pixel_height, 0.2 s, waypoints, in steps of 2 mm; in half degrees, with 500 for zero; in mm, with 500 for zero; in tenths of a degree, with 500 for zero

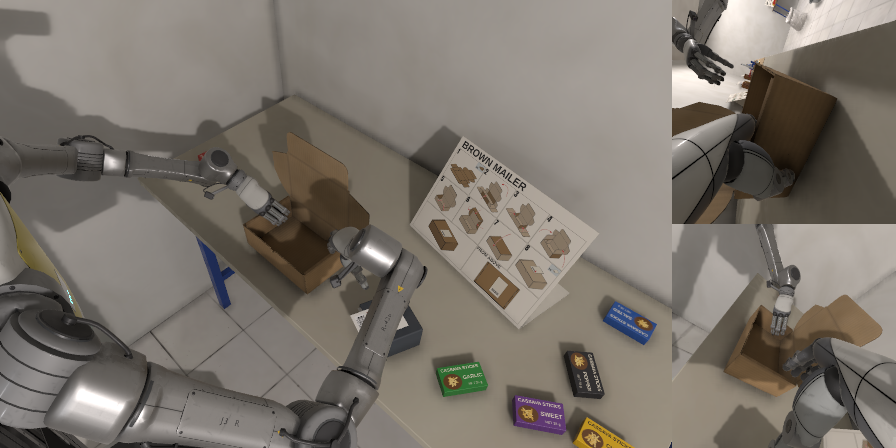R 15 867 668, 11 98 14, -49 -7 87, 104, tips 9 -10 133, 25 112 135, 7 113 135, -11 113 131. L -191 1014 973, 49 83 27, -60 11 79, 3, tips 19 -52 132, 25 -72 134, 7 -71 134, -11 -70 130. Base. Camera 1890, -1 73 68, 100 1 0

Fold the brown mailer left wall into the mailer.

R347265511500500500500t500500500i500500500m500500500r500500500 L284213438500502499498t495468481i498515495m499512495r500506498 B500500500
